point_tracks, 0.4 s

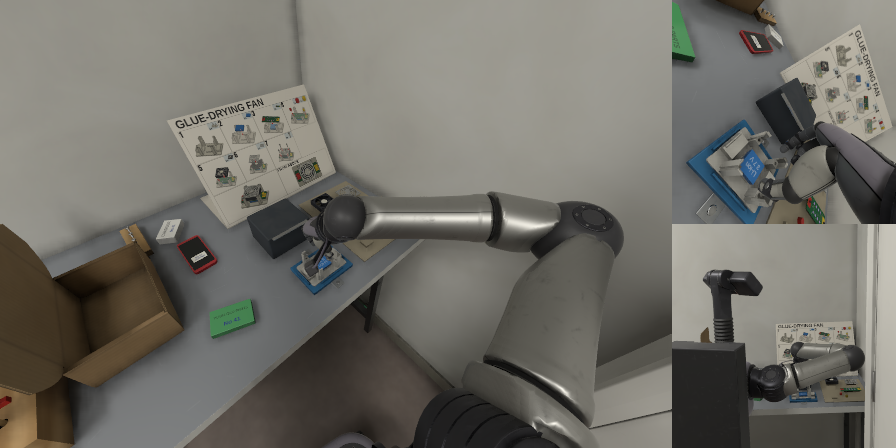R -35 57 574, 13 62 77, -67 -52 53, 27, tips 12 12 104, 12 67 106, 6 37 61, -8 34 55. Base. Head -27 44. Camera 513, 0 -72 -70
0: (308.3, 213.7, 0.481)
1: (326.3, 254.4, 0.561)
2: (313.1, 242.5, 0.586)
3: (0.012, 0.012, 0.104)
4: (0.012, 0.067, 0.106)
5: (0.006, 0.037, 0.061)
6: (-0.008, 0.034, 0.055)
base: (0.000, 0.000, 0.000)
head: (-0.477, 0.770)

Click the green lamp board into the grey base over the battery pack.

0: (307.8, 208.5, 0.473)
1: (326.2, 250.7, 0.553)
2: (312.8, 238.7, 0.578)
3: (0.012, 0.013, 0.104)
4: (0.013, 0.067, 0.106)
base: (0.000, 0.000, 0.001)
